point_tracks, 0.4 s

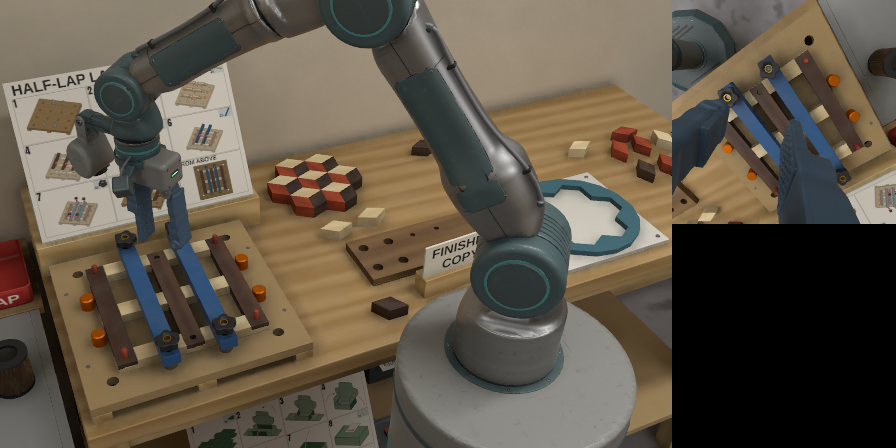R -287 10 1301, -3 79 61, -90 -29 33, 48. Base. Camera 1077, 2 -80 -60
0: (139.6, 164.2, 1.228)
1: (166.6, 235.9, 1.290)
2: (130.1, 223.2, 1.312)
base: (0.000, 0.000, 0.000)

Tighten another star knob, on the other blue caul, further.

0: (141.7, 164.1, 1.243)
1: (169.1, 234.7, 1.305)
2: (133.0, 222.3, 1.328)
